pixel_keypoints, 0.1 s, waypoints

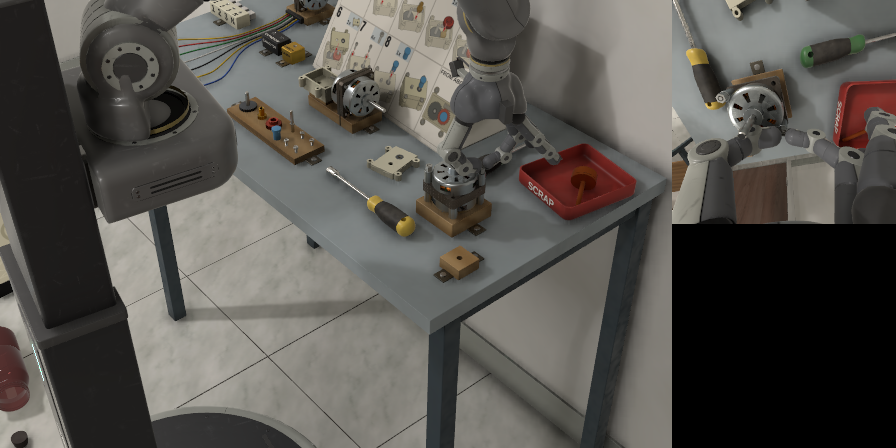R 236 -92 1616, 4 78 62, 92 -27 28, 4, tips 0 -15 159, 30 109 169, 0 12 160, -30 114 166. Camera 1046, -4 -78 -62

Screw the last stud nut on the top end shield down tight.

R650319501637418500653410501t500496500i500501500m500503500r500497501
